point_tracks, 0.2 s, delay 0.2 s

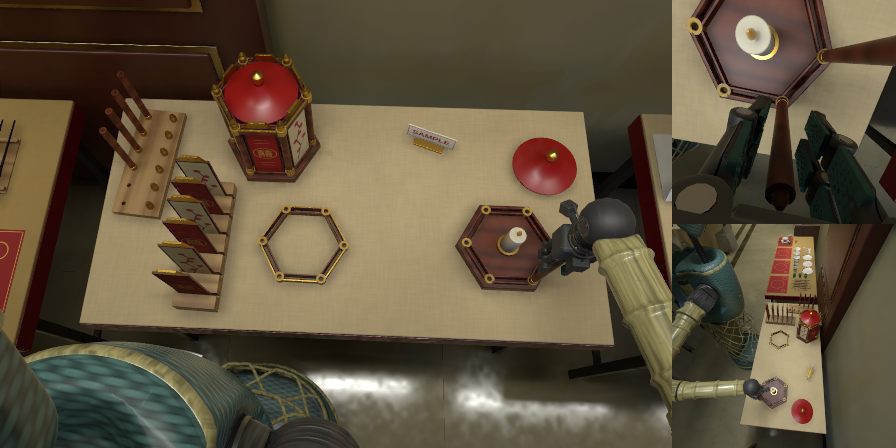R 458 76 1111, 2 33 94, 99 12 -6, 36. Base. Camera 1252, -1 -34 -94
0: (578.0, 242.4, 0.998)
1: (540.7, 258.0, 1.113)
2: (567.9, 261.2, 1.110)
base: (0.000, 0.000, 0.000)

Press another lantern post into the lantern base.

0: (578.9, 241.3, 0.993)
1: (541.3, 257.1, 1.107)
2: (568.5, 260.3, 1.104)
